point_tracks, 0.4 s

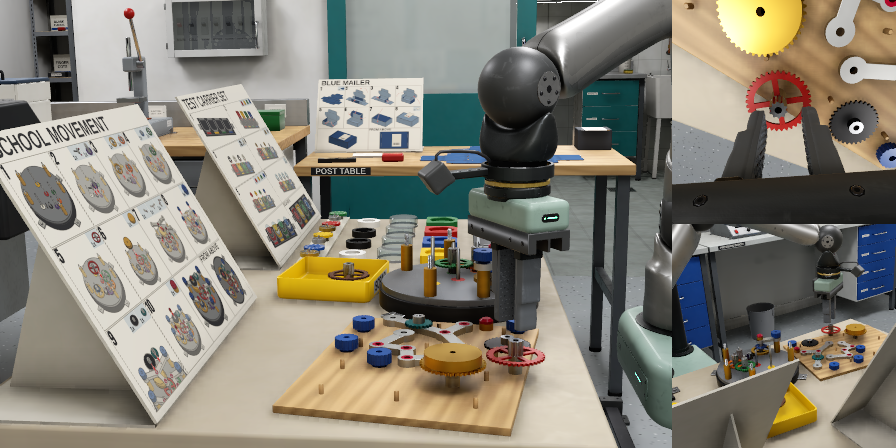R 179 89 923, 2 98 20, -38 -17 91, 26. Base. Camera 337, -2 -98 -19
0: (516.0, 193.7, 0.899)
1: (527.1, 318.2, 0.902)
2: (501.6, 306.2, 0.944)
base: (0.000, 0.000, 0.000)

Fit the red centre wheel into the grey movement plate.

0: (520.5, 199.2, 0.894)
1: (531.7, 324.6, 0.896)
2: (505.7, 312.3, 0.938)
